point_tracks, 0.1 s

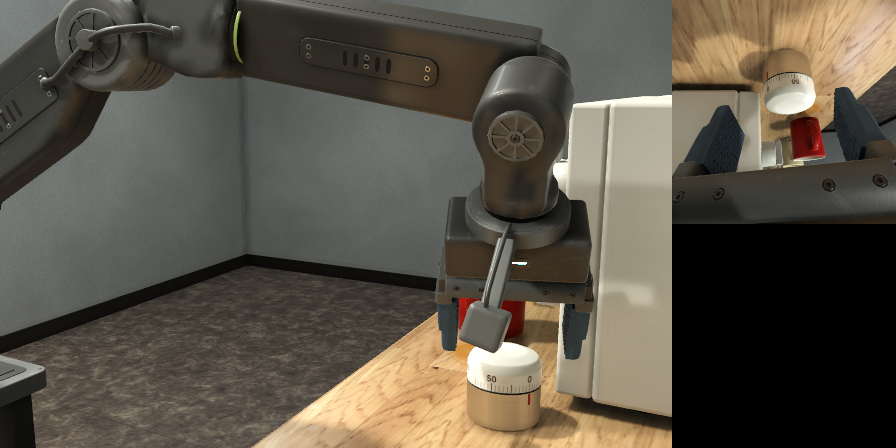R 135 79 563, 10 80 59, -98 -4 21, 80. Camera 282, -1 -98 -18
0: (517.7, 197.9, 0.492)
1: (577.4, 330.0, 0.552)
2: (444.6, 321.4, 0.573)

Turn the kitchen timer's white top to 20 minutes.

0: (516.3, 202.2, 0.496)
1: (575.8, 333.0, 0.556)
2: (443.8, 324.5, 0.577)
